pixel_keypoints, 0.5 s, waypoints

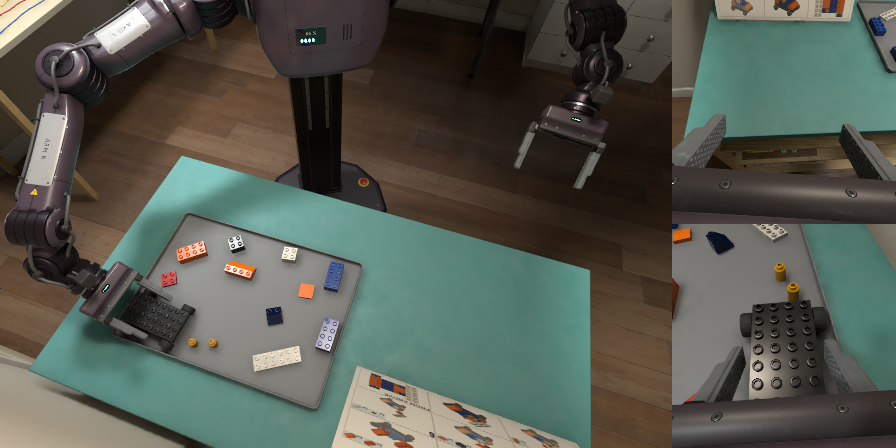R -378 189 785, 72 57 39, -38 79 -48, 76. L 433 -105 770, -33 92 20, -90 -37 23, 110. Base. Camera 807, 0 -51 -86

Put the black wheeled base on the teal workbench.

R263590501329611493308658507 L737336500 B500500500
